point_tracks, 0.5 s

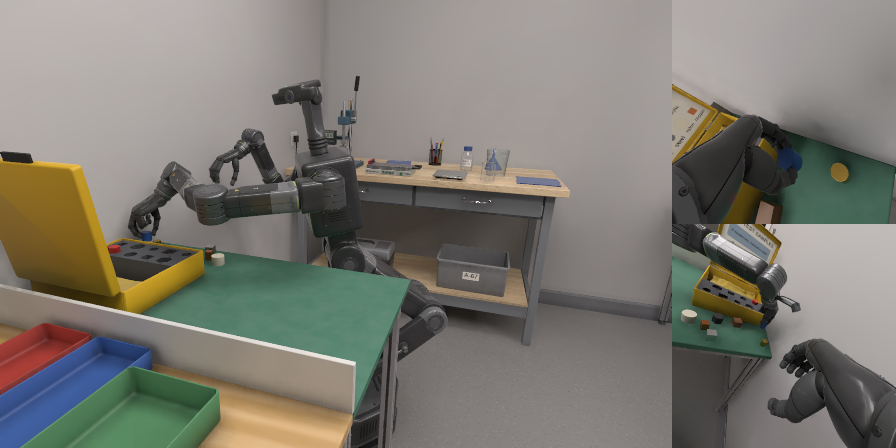R -438 -169 1665, -15 99 5, -72 -8 -69, 48, tips 15 15 124, 21 78 125, 4 79 125, -13 79 121, -27 81 109. L -637 30 1415, -6 95 30, 85 -10 52, 27, tips 15 -24 124, 24 -67 126, 6 -66 125, -10 -42 56, -22 -42 51. Base. Camera 1307, 2 -96 -29
0: (228.3, 149.9, 1.659)
1: (231.7, 181.4, 1.689)
2: (216.1, 178.9, 1.642)
3: (0.015, 0.015, 0.124)
4: (0.021, 0.078, 0.125)
5: (0.004, 0.079, 0.125)
6: (-0.013, 0.079, 0.121)
7: (-0.027, 0.081, 0.109)
10: (142.5, 197.0, 1.380)
11: (152.5, 231.0, 1.427)
12: (137.3, 232.6, 1.403)
13: (0.015, -0.024, 0.124)
14: (0.024, -0.067, 0.126)
15: (0.006, -0.066, 0.125)
16: (-0.010, -0.042, 0.056)
17: (-0.022, -0.042, 0.051)
base: (0.000, 0.000, 0.000)

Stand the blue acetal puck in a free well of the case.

0: (228.3, 149.9, 1.659)
1: (231.7, 181.4, 1.689)
2: (216.0, 178.9, 1.642)
4: (0.021, 0.079, 0.125)
6: (-0.013, 0.078, 0.121)
7: (-0.027, 0.080, 0.110)
10: (137.5, 184.8, 1.327)
11: (145.7, 220.8, 1.370)
12: (134.9, 221.6, 1.356)
13: (0.016, -0.035, 0.122)
14: (0.023, -0.061, 0.124)
15: (0.006, -0.061, 0.123)
16: (-0.010, -0.044, 0.056)
17: (-0.021, -0.041, 0.052)
